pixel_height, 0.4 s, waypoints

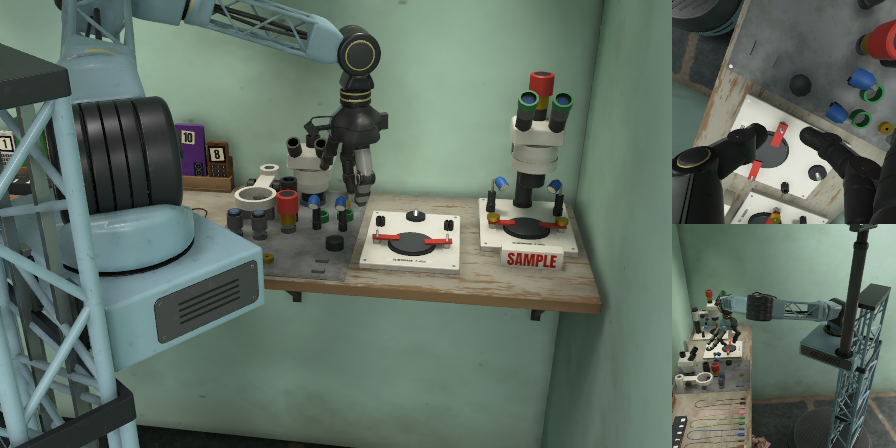R 36 577 1387, 1 100 1, -29 -1 96, 36, tips 0 -31 176, 30 122 159, 0 28 178, -30 122 159. Base. Camera 717, 0 43 90, 100 1 0

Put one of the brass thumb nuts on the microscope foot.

R301205116498435500501t500500500i500504497m500500500r500503497 B500500500
